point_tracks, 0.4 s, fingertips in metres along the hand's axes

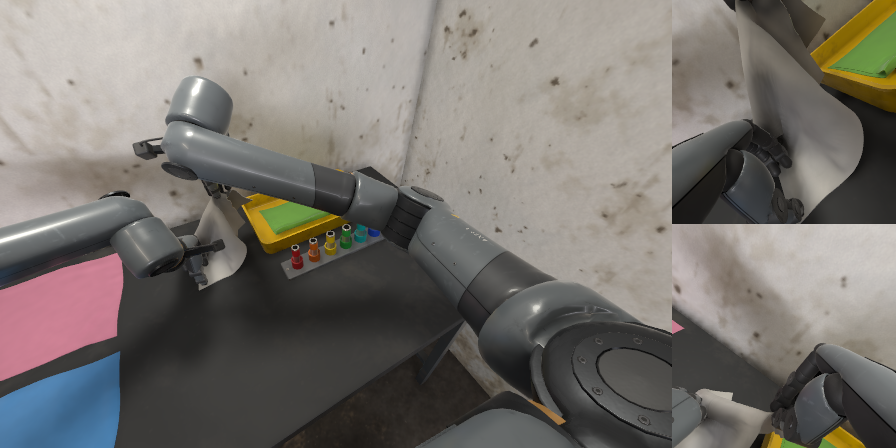R -262 -74 559, -3 73 68, -50 -60 62, 0, tips 15 35 122, 23 45 123, 6 46 124, -13 48 121. L -313 109 608, 1 72 69, 45 61 -65, 37, tips 17 -20 123, 26 -73 125, 6 -74 124, -15 -74 121. Base. Camera 1311, 0 -74 -68
0: (193.8, 134.4, 0.478)
1: (213.6, 190.9, 0.553)
2: (211.7, 186.1, 0.566)
3 thumb: (0.015, 0.035, 0.122)
4 index: (0.023, 0.045, 0.123)
5 middle: (0.006, 0.046, 0.124)
6 ring: (-0.013, 0.048, 0.121)
10: (178.1, 234.1, 0.525)
11: (201.7, 279.2, 0.589)
12: (198.9, 261.1, 0.626)
13 thumb: (0.017, -0.020, 0.123)
14 index: (0.026, -0.073, 0.125)
15 middle: (0.006, -0.074, 0.124)
16 ring: (-0.015, -0.074, 0.121)
base: (0.000, 0.000, 0.000)

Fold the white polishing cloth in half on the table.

0: (193.9, 134.4, 0.478)
1: (213.7, 190.9, 0.553)
2: (211.7, 186.1, 0.566)
3 thumb: (0.020, 0.063, 0.110)
4 index: (0.022, 0.029, 0.114)
5 middle: (0.006, 0.037, 0.119)
6 ring: (-0.012, 0.048, 0.121)
10: (180.9, 235.0, 0.530)
11: (203.9, 279.5, 0.595)
12: (201.0, 261.6, 0.632)
15 middle: (0.006, -0.074, 0.125)
